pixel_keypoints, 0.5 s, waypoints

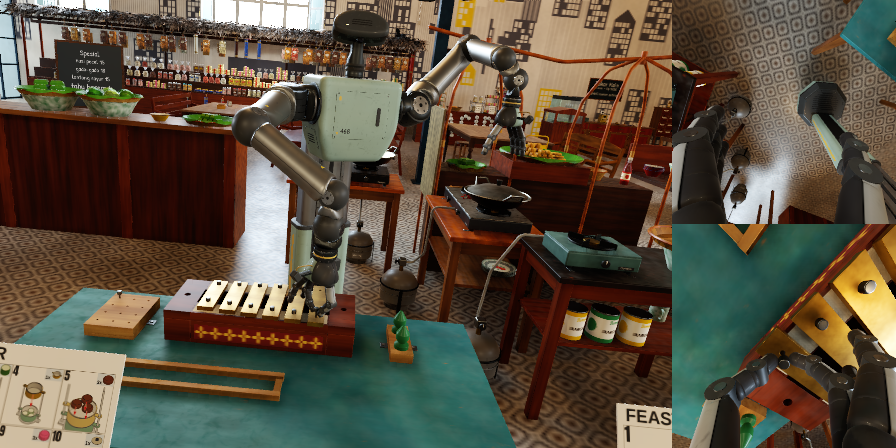R -50 220 1228, -14 92 36, -70 -35 63, 11, tips 0 -16 143, 23 78 145, 0 13 145, -23 77 145. L 571 -252 1631, -9 95 31, -90 5 -43, 126, tips 0 76 145, 23 -74 147, 0 -74 147, -23 -74 147. Base. Camera 1517, 9 -95 -31

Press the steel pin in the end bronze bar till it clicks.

R484547497484615495474605499t500499500i500500500m500499499r500500500 L671337500647389500679390500 B500499500
